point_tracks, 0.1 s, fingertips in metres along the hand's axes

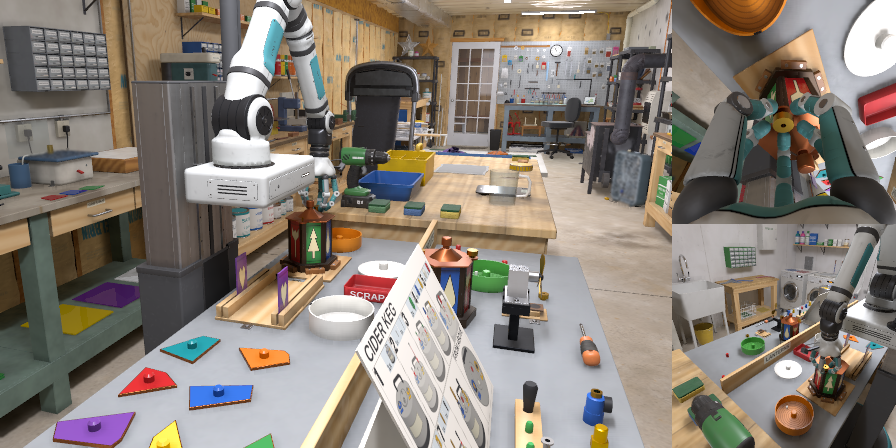R -56 -55 1675, -4 99 14, -15 13 -98, 35, tips 0 -26 147, 24 -8 146, 15 20 146, -15 20 147, -25 -8 147. Base. Camera 554, 1 -97 -26
0: (318.0, 165.5, 1.658)
1: (318.2, 204.2, 1.702)
2: (314.8, 206.0, 1.648)
3 thumb: (0.000, -0.026, 0.147)
4 index: (0.024, -0.008, 0.146)
5 middle: (0.015, 0.020, 0.146)
6 ring: (-0.015, 0.020, 0.147)
7 little: (-0.025, -0.008, 0.147)
base: (0.000, 0.000, 0.000)

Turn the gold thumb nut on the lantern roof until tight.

0: (318.0, 163.5, 1.656)
1: (316.6, 202.1, 1.700)
2: (316.3, 204.1, 1.647)
4 index: (0.024, -0.008, 0.145)
5 middle: (0.015, 0.020, 0.147)
6 ring: (-0.015, 0.021, 0.147)
